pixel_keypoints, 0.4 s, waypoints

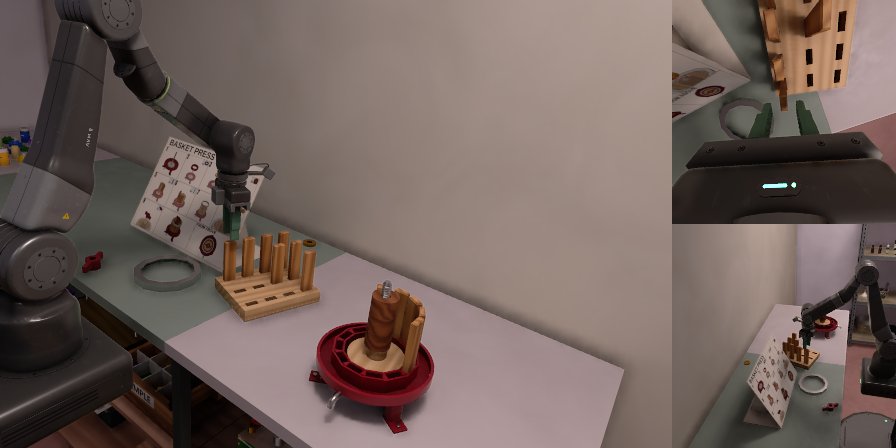R -252 18 1167, -11 92 37, 53 37 -76, 34. Base. Camera 643, 11 -92 -38

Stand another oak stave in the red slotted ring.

R395457510
